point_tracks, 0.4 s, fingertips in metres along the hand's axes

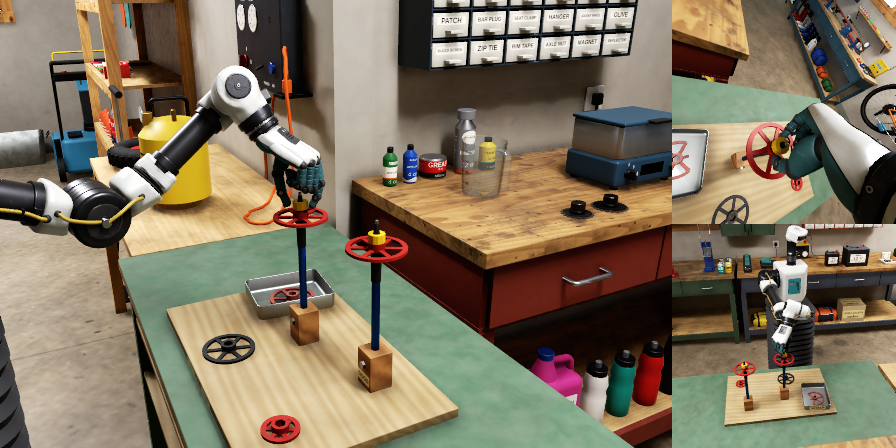R -65 -42 1093, 1 94 35, 98 6 -18, 18, tips 14 23 124, 15 70 125, 7 43 69, -10 41 61, -21 39 56. Base. Camera 650, -1 -94 -35
0: (297.0, 133.8, 1.051)
1: (288.5, 199.1, 1.097)
2: (309.1, 200.2, 1.090)
3 thumb: (0.014, 0.023, 0.124)
4 index: (0.015, 0.070, 0.125)
5 middle: (0.007, 0.043, 0.069)
6 ring: (-0.010, 0.041, 0.061)
7 little: (-0.021, 0.039, 0.056)
base: (0.000, 0.000, 0.000)

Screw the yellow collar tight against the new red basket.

0: (297.4, 133.9, 1.050)
1: (290.0, 202.0, 1.081)
2: (308.4, 197.9, 1.102)
4 index: (0.015, 0.071, 0.125)
5 middle: (0.006, 0.044, 0.074)
6 ring: (-0.010, 0.041, 0.064)
7 little: (-0.021, 0.039, 0.058)
